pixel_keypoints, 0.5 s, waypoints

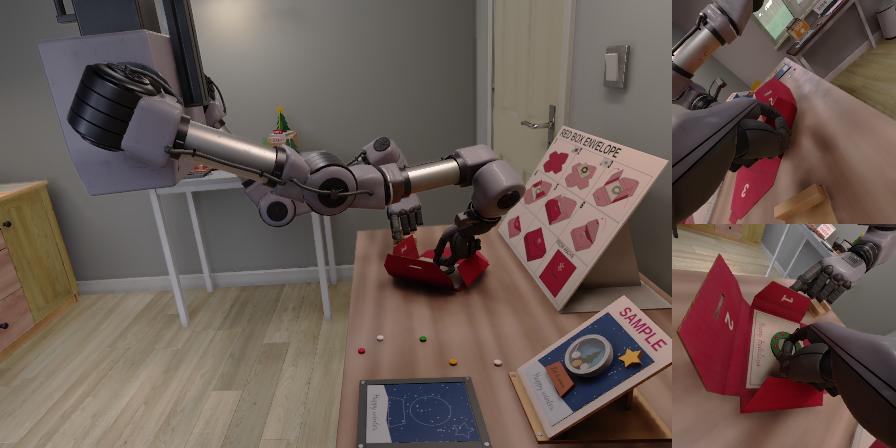R 264 104 966, 10 96 25, -40 -19 90, 0, tips 33 78 95, 26 110 121, 5 40 63, -11 38 59, -27 36 55. L 167 47 1115, 21 98 8, 8 -10 99, 0, tips 33 -78 94, 26 -110 121, 5 -40 64, -11 -37 59, -27 -36 55. Base. Camera 456, -10 -94 -33

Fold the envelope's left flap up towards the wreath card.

R615499509622583500614578506t500500501i499493503m500500501r500500500l500500500 L557466496563537500565539500t500500501i500499500m500500501r500501501l500500500 B500500500
